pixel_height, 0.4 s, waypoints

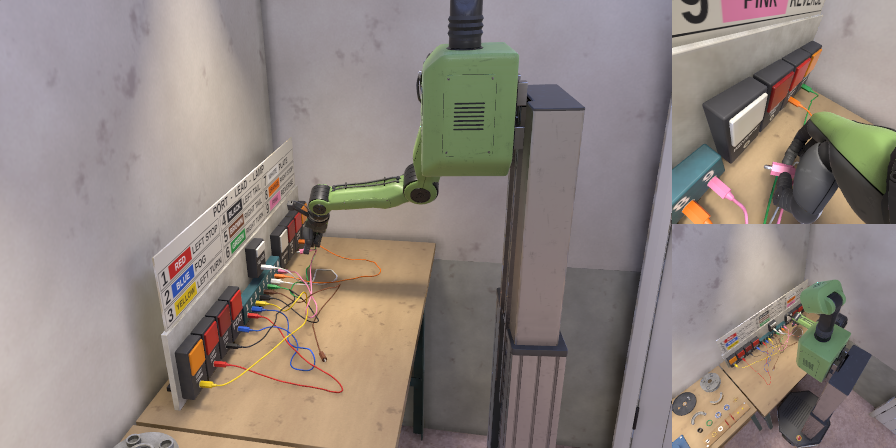R -127 791 1663, -25 95 -17, 3 19 98, 0, tips 16 35 106, 19 55 107, 6 45 62, -10 44 56. Base. Camera 877, -2 39 92, 100 4 0

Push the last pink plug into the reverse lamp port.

R298260054489538514500t504521487i504481487m500500500r500500500
